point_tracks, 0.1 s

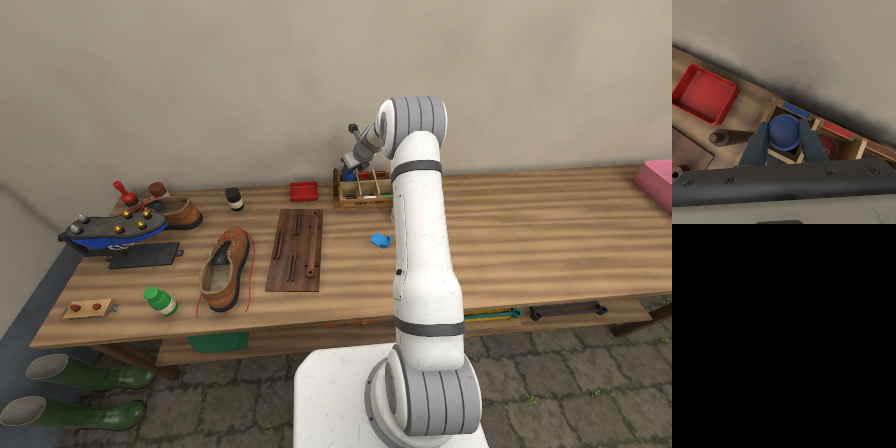R 49 -208 1017, -30 22 93, 82 -44 37, 34. Base. Head -5 50. Camera 761, 0 -64 -77
0: (360.3, 153.3, 0.905)
1: (342.2, 170.6, 1.007)
2: (353.7, 165.3, 1.026)
base: (0.000, 0.000, 0.000)
head: (-0.086, 0.874)

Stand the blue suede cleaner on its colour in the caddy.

0: (360.2, 153.8, 0.907)
1: (341.2, 171.5, 1.007)
2: (354.7, 165.3, 1.030)
